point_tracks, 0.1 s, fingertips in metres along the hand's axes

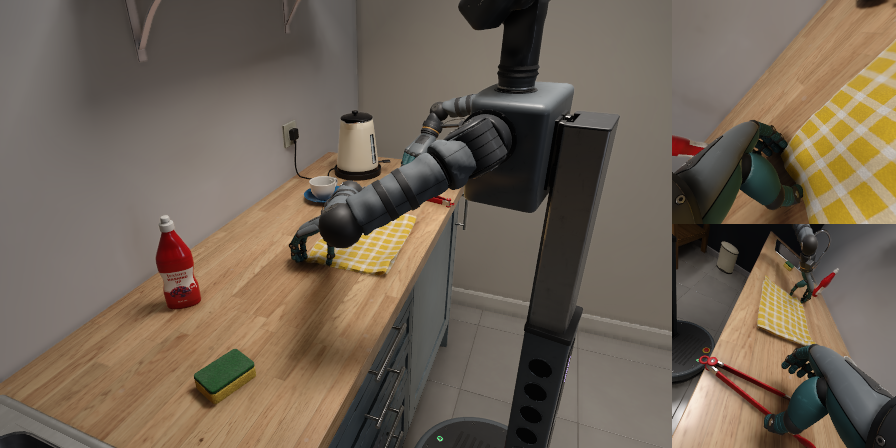R 277 -155 1521, 0 91 42, -70 30 -65, 72, tips 15 4 125, 21 90 125, 4 90 125, -13 91 121, -28 92 108. L -53 89 1208, 0 93 37, 89 17 -43, 59, tips 17 -10 124, 21 -84 125, 4 -85 125, -12 -85 122, -27 -87 109. Camera 639, -4 -89 -45
0: (422.1, 139.8, 1.470)
1: (427.4, 172.5, 1.550)
2: (411.1, 179.1, 1.491)
3 thumb: (0.015, 0.004, 0.125)
4 index: (0.021, 0.090, 0.125)
5 middle: (0.004, 0.090, 0.125)
6 ring: (-0.013, 0.091, 0.121)
7 little: (-0.028, 0.092, 0.108)
10: (314.0, 213.8, 1.164)
11: (328.2, 260.1, 1.191)
12: (301.8, 254.0, 1.225)
13 thumb: (0.017, -0.010, 0.124)
14 index: (0.021, -0.084, 0.125)
15 middle: (0.004, -0.085, 0.125)
16 ring: (-0.012, -0.085, 0.122)
17 little: (-0.027, -0.087, 0.109)

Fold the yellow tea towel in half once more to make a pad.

0: (422.0, 139.8, 1.470)
1: (427.3, 172.5, 1.550)
2: (411.0, 179.1, 1.491)
10: (313.6, 215.8, 1.164)
11: (328.4, 261.7, 1.191)
12: (301.6, 256.5, 1.222)
13 thumb: (0.018, -0.011, 0.125)
